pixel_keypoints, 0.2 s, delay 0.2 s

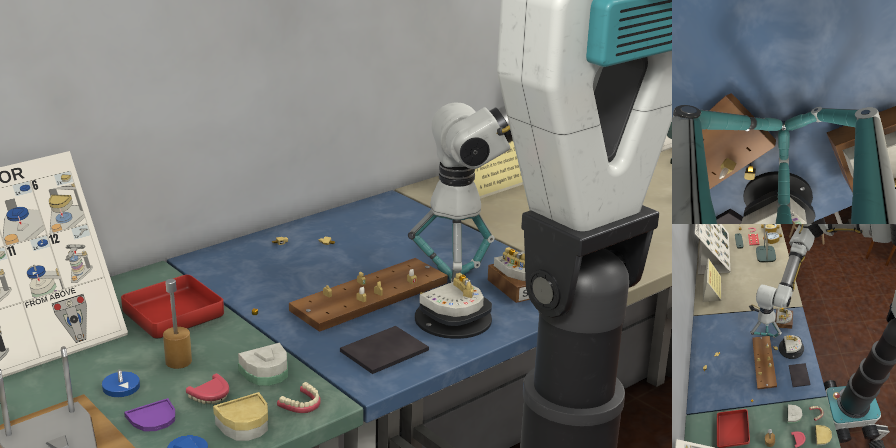R 203 111 1884, 1 91 42, 85 21 -48, 4, tips 0 -9 167, 7 4 167, -7 4 167. Base. Camera 869, -1 -91 -42

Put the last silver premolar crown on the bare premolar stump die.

R616486495609577495619581496t500502499i496498498m503498498 B500500500
